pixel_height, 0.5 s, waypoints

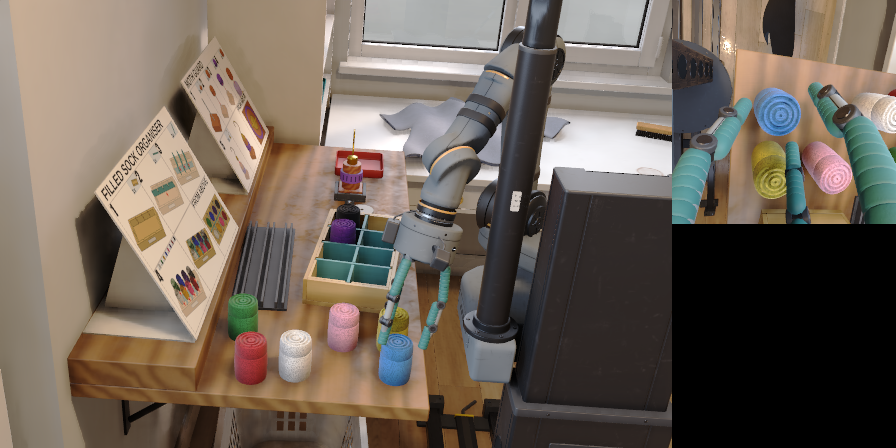R 146 749 1108, -21 95 -23, -63 -32 -71, 72. Base. Camera 839, 2 45 89, 100 -6 0

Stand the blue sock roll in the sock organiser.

R397341073500500500476 B500500500
